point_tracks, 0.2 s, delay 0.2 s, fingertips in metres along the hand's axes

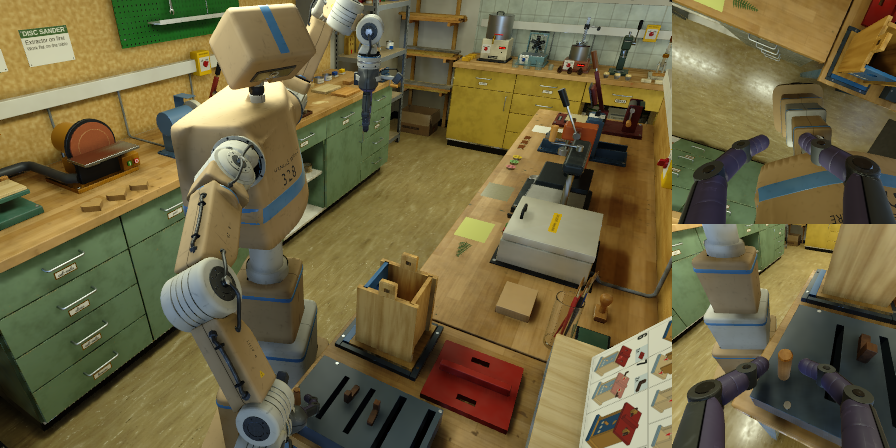R -83 360 938, 15 5 99, 98 9 -16, 30, tips 0 -24 146, 0 23 146. L 82 -272 1224, -1 86 51, -14 50 -85, 30, tips 0 23 146, 0 -23 146. Base. Camera 813, 1 -86 -51
0: (279.4, 418.1, 0.819)
1: (283.7, 394.6, 0.942)
2: (306.9, 398.3, 0.934)
3 thumb: (0.000, -0.024, 0.146)
4 index: (0.000, 0.023, 0.146)
10: (367.3, 77.0, 1.163)
11: (364.7, 125.4, 1.202)
12: (366.1, 119.7, 1.245)
13 thumb: (0.000, 0.023, 0.146)
14 index: (0.000, -0.023, 0.146)
base: (0.000, 0.000, 0.000)

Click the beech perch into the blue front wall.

0: (279.5, 418.1, 0.819)
1: (286.6, 395.0, 0.941)
2: (304.0, 397.8, 0.935)
3 thumb: (0.000, -0.017, 0.146)
4 index: (0.000, 0.015, 0.146)
10: (367.4, 77.0, 1.163)
11: (364.7, 125.4, 1.202)
12: (366.2, 119.6, 1.245)
